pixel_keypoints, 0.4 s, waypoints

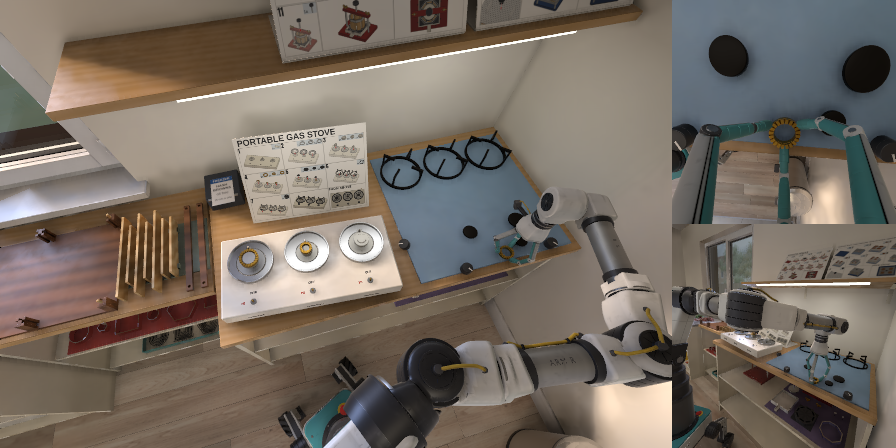R 565 92 1032, 0 50 87, 99 15 -9, 41, tips 0 -26 198, 24 14 198, -23 14 199. Base. Head -39 60. Camera 1765, -1 -49 -87

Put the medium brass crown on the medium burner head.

R689512489663536489677539491t500515496i480489494m520489494 B500500500
